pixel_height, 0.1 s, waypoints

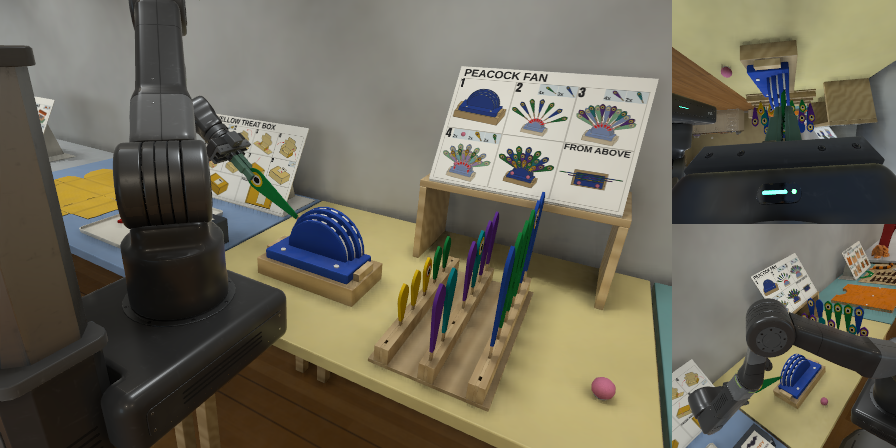R -211 348 1113, 68 61 -42, 52 0 85, 3. Base. Camera 557, 1 40 92, 100 -3 0

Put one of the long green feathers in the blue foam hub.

R250174209500500498497 B500501500
